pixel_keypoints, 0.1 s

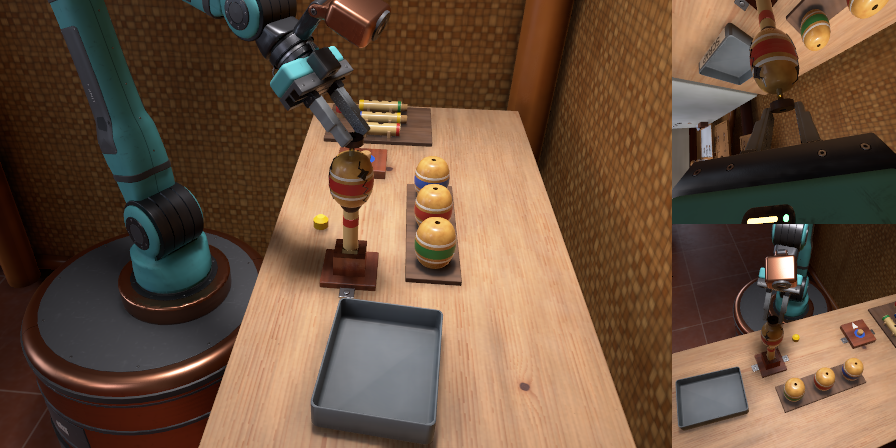R 22 -130 834, 59 81 -3, 63 -44 64, 31. Camera 616, 0 -83 -56

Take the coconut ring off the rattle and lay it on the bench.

R465250494511356505520349482
